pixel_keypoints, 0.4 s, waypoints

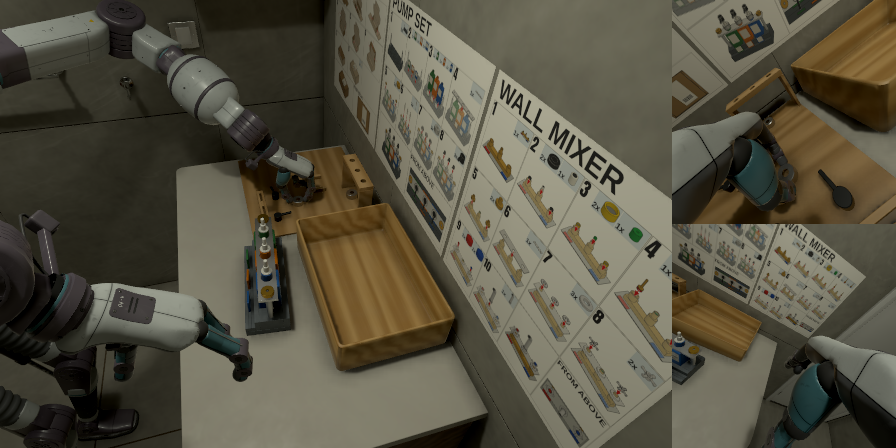R -195 178 533, -2 72 69, 99 -7 10, 119, tips 21 -14 152, 30 130 154, 6 130 154. L -111 -79 1240, -1 72 70, -99 10 -12, 14, tips 22 -33 153, 23 -80 155, 8 -54 84. Camera 1711, 2 -72 -69

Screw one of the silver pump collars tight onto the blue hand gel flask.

R321625501290716500402700501t500500500i500500500m500500500 L460395480458446482464446481t501489497i502512497m500499496
